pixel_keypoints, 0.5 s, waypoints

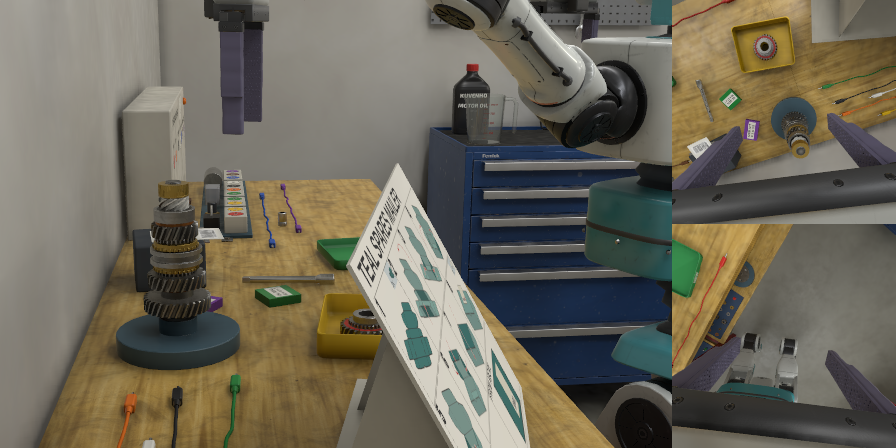R 407 -263 1611, -1 97 23, 84 -12 52, 128. L -116 -133 1108, -2 97 23, -7 22 -97, 128. Base. Camera 426, 1 -97 -23

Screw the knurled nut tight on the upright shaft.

R724184500 L408194500397350500418331500
